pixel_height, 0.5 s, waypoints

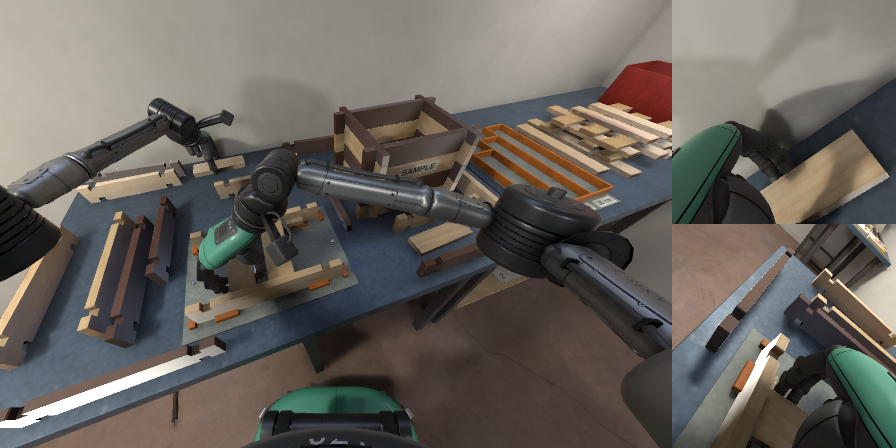R -171 376 190, -2 100 0, -94 -1 -34, 45, tips 15 16 124, 24 76 126, 6 76 125, -10 43 56, -22 42 51. L -367 405 583, -2 100 5, 37 5 -93, 41, tips 14 -17 124, 24 -73 125, 7 -73 125, -10 -41 57, -21 -41 52. Base. Head 0 41. Camera 422, 0 76 65, 100 0 0

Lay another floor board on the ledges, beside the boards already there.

R239276051507500480508t500496500i500505500m500504500r500500500l500500500 L214163015500500500485t502475494i499511497m500512496r499499499l500500499 B500500500 E499500
